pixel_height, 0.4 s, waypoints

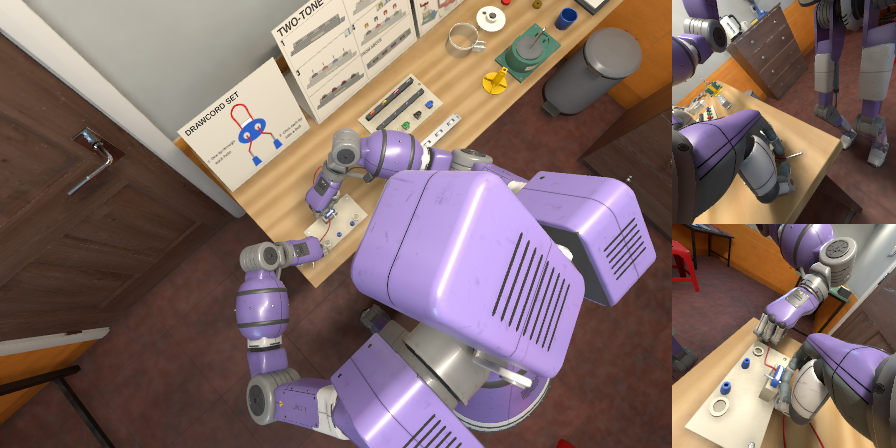R -25 997 236, 10 99 -11, -73 0 -68, 0, tips 18 37 107, 19 51 108, 7 44 69, -10 40 62. L -71 1035 106, 0 100 0, -94 0 -34, 6, tips 17 -32 106, 18 -62 108, 6 -43 74, -10 -40 66. Base. Camera 1038, 0 98 19, 100 0 0

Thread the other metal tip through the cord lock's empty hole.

R327209042500500501500t500497499i499508499m500499503r500500503 L310257003500500500501t500500500i500500500m500500500r500500500
